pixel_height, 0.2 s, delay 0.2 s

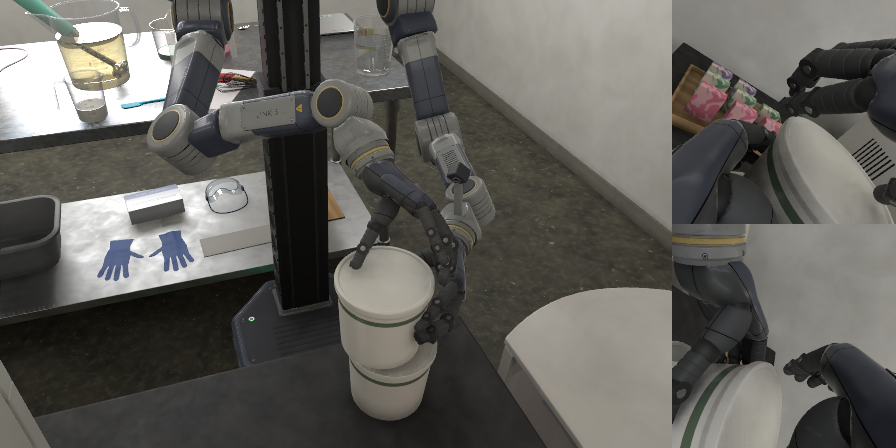R 84 491 546, -18 71 -68, 96 -4 -29, 96, tips 15 -12 123, 21 104 125, 4 105 125, -13 106 121, -28 104 103. L 87 556 554, -88 21 -43, -44 0 90, 96, tips 15 18 119, 22 -108 123, 4 -107 125, -12 -103 121, -28 -101 104. Camera 750, 0 61 79, 100 0 0

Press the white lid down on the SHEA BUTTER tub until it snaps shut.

R397267260t500500500i500501500m500500499r500500500l500500500 L397298194500500500499t500494502i500506503m500503501r500501500l500501500
